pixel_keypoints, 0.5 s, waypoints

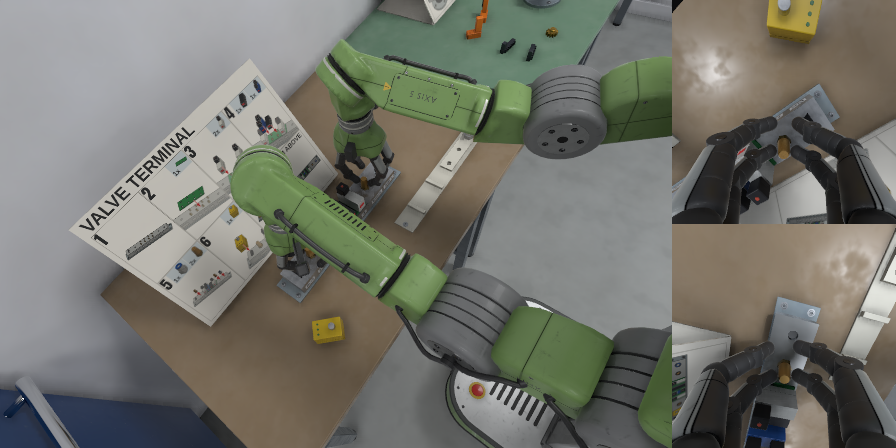R 63 -106 783, 18 47 86, 92 24 -32, 20, tips 18 -18 146, 18 18 147, -18 16 146, -18 -16 146. L -49 61 714, 18 47 86, -95 31 3, 15, tips 18 16 147, 18 -15 147, -18 -16 147, -18 16 146. Base. Camera 699, -18 -47 -86

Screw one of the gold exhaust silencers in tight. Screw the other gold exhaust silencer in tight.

R517364502517424495533419508t500502500i500499499m500500500r500500500 L460500503469555495485532509t500500500i500500500m500501500r500499500 B500500500
